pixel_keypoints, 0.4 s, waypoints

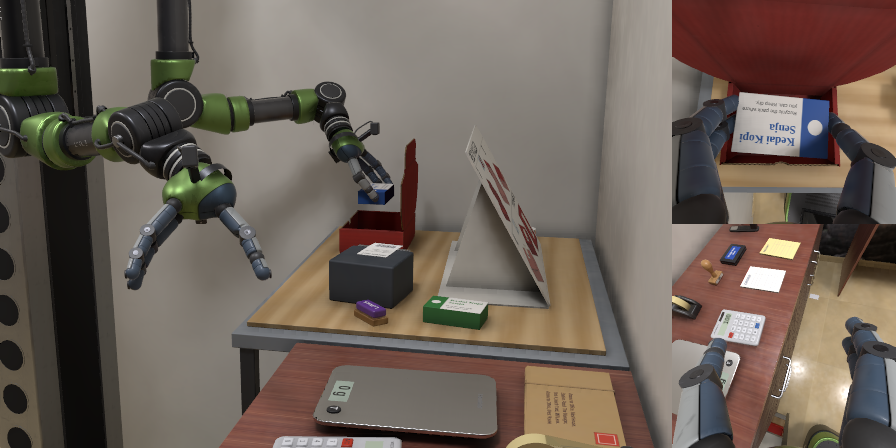R -160 54 939, 9 80 -59, -99 3 -12, 126, tips 0 -75 146, 12 74 147, -12 74 147. L 93 -74 1755, 58 81 3, -27 24 -93, 88, tips 0 52 145, 12 -53 147, -12 -54 146. Base. Camera 468, 0 -97 -23

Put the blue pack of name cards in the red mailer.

R364449500 L527401502556475507562462500t500482500i500515500m500512500 B500500500
